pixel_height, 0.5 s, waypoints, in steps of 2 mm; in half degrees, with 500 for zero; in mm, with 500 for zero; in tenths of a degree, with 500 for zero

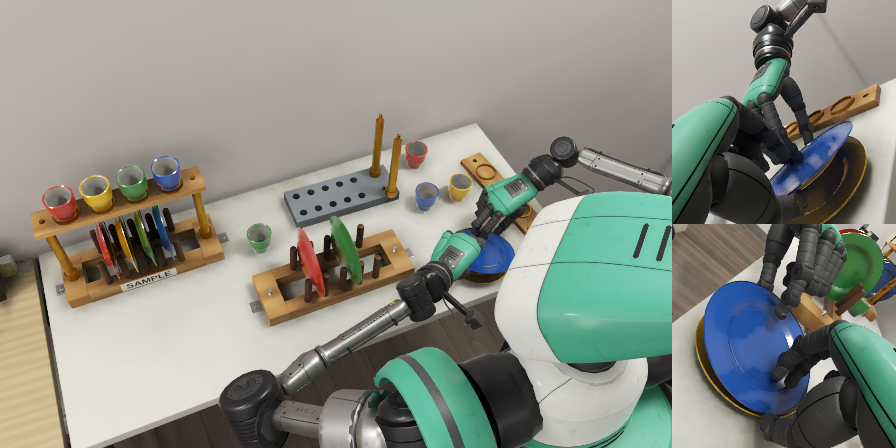R 343 1079 800, -24 96 -11, -85 -26 -45, 30, tips 15 24 124, 23 69 126, 6 70 125, -10 40 66, -21 39 59. L 291 1053 718, 38 80 47, -48 60 -64, 18, tips 15 -24 124, 15 -69 125, 7 -44 74, -10 -40 66, -21 -39 59. Base. Camera 1946, 1 80 60, 100 -2 0

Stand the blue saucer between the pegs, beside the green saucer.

R491230436487500524497t501502500i500500500m500499501r500500500l500500500 L473254451500500500498t500501500i500508500m500500500r500501500l500499499 B500500500
